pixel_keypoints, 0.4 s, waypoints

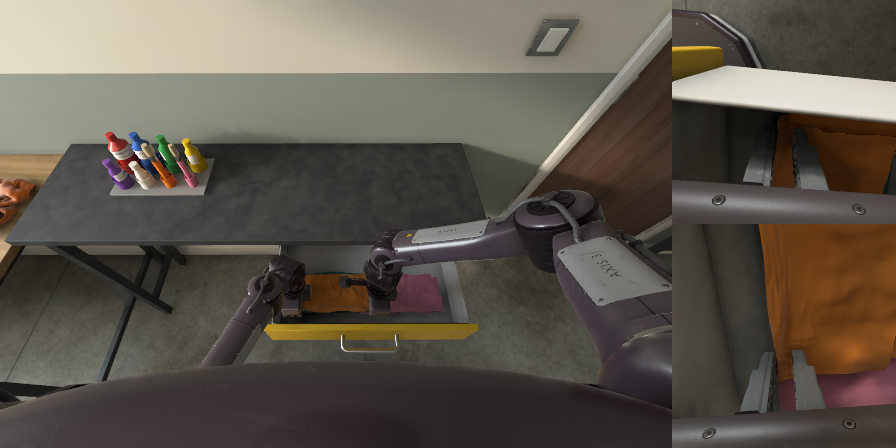R 107 233 826, 0 60 80, 0 -80 60, 14. L -109 232 827, 0 60 80, 0 -80 60, 14. Base. Head 0 57. Camera 1568, 0 -54 -84

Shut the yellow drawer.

R542592486538637473536615484 L455593489460617483459634479 B500501500 E500500
